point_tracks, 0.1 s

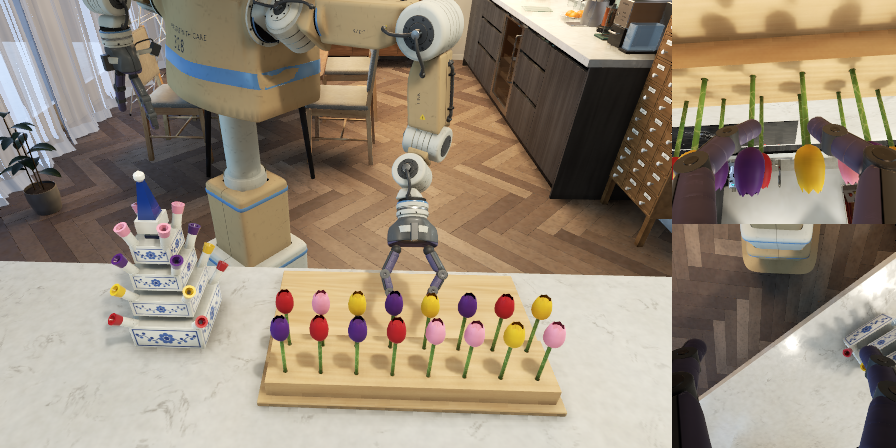R -439 -244 1004, 0 82 58, 73 39 -56, 126, tips 0 -74 146, 0 74 147. L 139 135 824, -3 98 -19, 100 2 -6, 39, tips 0 28 146, 0 -27 147. Base. Camera 714, 0 -82 -57
0: (121.6, 57.1, 0.935)
1: (121.3, 104.7, 1.045)
2: (153.0, 121.7, 0.963)
3: (0.000, -0.074, 0.146)
4: (0.000, 0.074, 0.147)
10: (411.4, 232.3, 0.847)
11: (427.9, 297.8, 0.822)
12: (395.3, 296.9, 0.825)
13: (0.000, 0.028, 0.146)
14: (0.000, -0.027, 0.147)
base: (0.000, 0.000, 0.000)

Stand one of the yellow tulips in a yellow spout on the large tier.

0: (121.6, 57.0, 0.935)
1: (121.1, 104.7, 1.045)
2: (152.9, 121.6, 0.963)
10: (423.2, 237.9, 0.835)
11: (441.4, 304.4, 0.808)
12: (408.2, 303.8, 0.810)
13: (0.000, 0.029, 0.146)
14: (0.000, -0.028, 0.147)
